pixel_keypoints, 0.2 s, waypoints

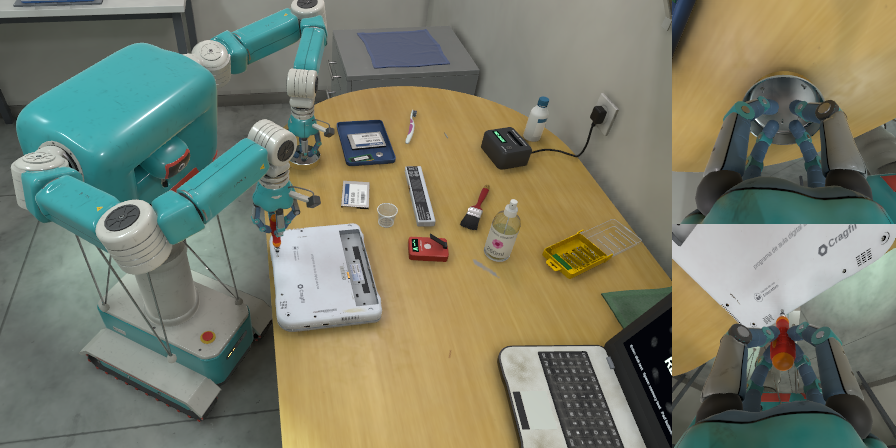R -126 6 1137, -5 72 70, -94 21 -28, 17, tips 0 -16 122, 14 0 122, 0 14 122, -16 0 122. L -90 -194 1492, -3 72 70, 16 69 -71, 22, tips 0 17 123, 17 0 123, 0 -18 124, -17 0 123. Base. Camera 1674, 3 -72 -69

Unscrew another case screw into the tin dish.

R437436499444500497434503501t500531476i461507464m505461463r539508465 L466338500467399502466388498t500500500i500500500m500500500r500500500 B500500500
